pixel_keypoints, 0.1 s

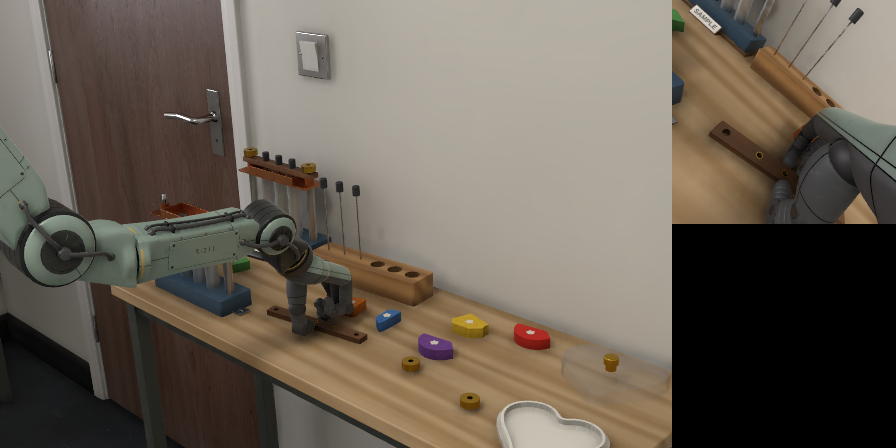R -30 178 1629, 6 93 35, 62 -31 72, 8, tips 22 36 128, 24 75 130, 8 52 89, -13 48 79. Base. Camera 749, -5 -93 -36

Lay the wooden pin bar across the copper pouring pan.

R477559500475661499488649501t500499500i500499500m500500500r500500500 B500500500
